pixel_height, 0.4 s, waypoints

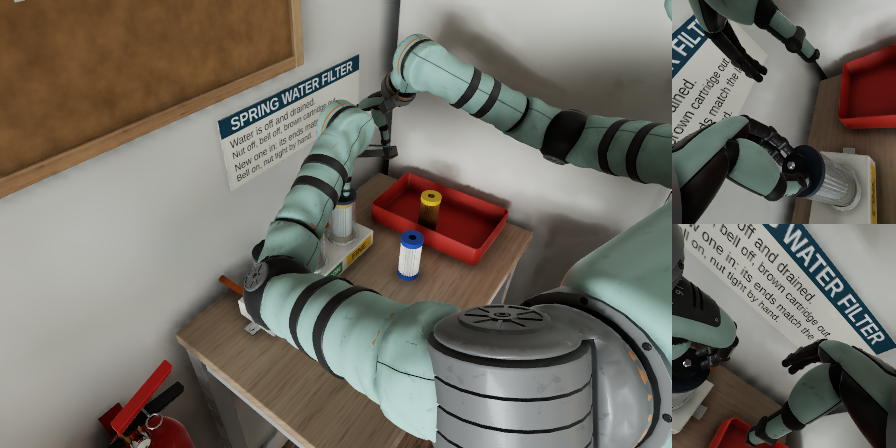R 63 437 795, 0 100 0, -67 0 74, 76, tips 12 -5 104, 18 83 105, 4 83 105. L 4 500 721, 0 100 0, 19 0 -98, 25, tips 18 -20 104, 19 -59 106, 3 -57 106. Base. Camera 670, -1 64 77, 100 1 0

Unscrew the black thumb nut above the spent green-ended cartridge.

R362144233501493501501t500499500i500500500m500500500 L327185196500510501520t497509500i499490499m500489499 B500500500
